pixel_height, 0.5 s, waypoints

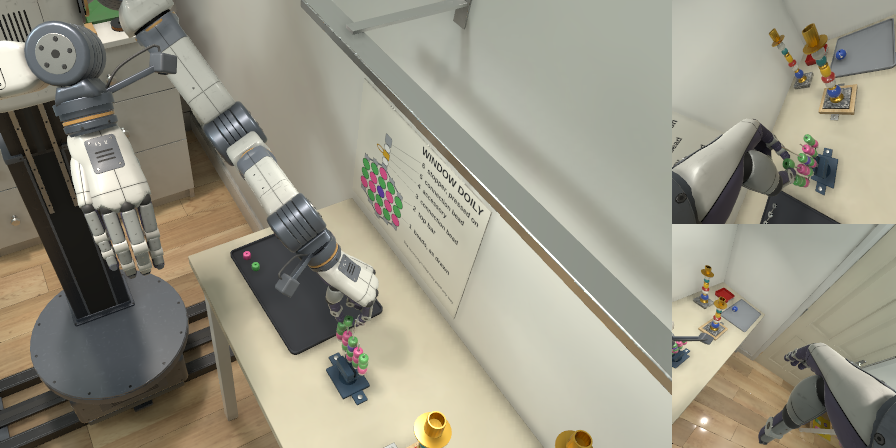R -215 600 523, 0 100 0, 47 0 -88, 96, tips 15 -12 123, 21 106 124, 4 106 125, -13 107 122, -28 104 102. L 74 911 606, -1 100 0, -96 -1 28, 5, tips 15 -32 124, 16 -60 125, 7 -45 63, -10 -42 56, -22 -41 51. Camera 1095, 4 74 67, 100 -6 0

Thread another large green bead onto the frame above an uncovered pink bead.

R138228494 L349319176500500500495t502488497i502511496m500500500r500499499l500500500
